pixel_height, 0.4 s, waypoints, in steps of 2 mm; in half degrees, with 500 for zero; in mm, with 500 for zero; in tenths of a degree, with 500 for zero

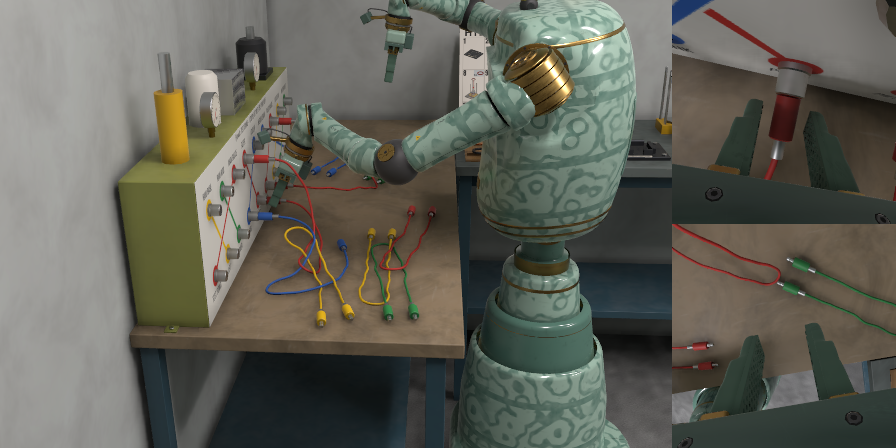R 122 471 2098, -17 98 1, 11 1 99, 34. L -163 685 1801, -44 90 5, 11 0 99, 34. Base. Camera 1586, -1 39 92, 100 3 0

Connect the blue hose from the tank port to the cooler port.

R388075557500500501500 L282177475500501500500
